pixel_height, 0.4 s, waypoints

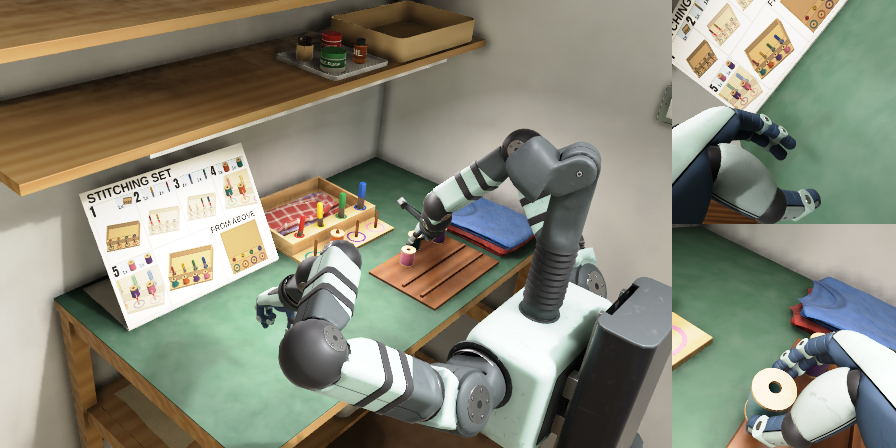R 278 938 1515, -39 87 32, 64 1 77, 42, tips 12 12 104, 20 67 105, 6 67 106, -9 34 55. L -46 846 1016, 0 100 0, 74 0 -67, 40, tips 12 -14 104, 20 -66 105, 6 -66 105, -8 -34 56. Base. Camera 976, 4 51 86, 100 -7 0

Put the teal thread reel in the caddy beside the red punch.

R415237038500500500485t500506500i500491500m500490500r500500500 L277327130500500500501t500500500i500500500m500500500r500500500 B500500500
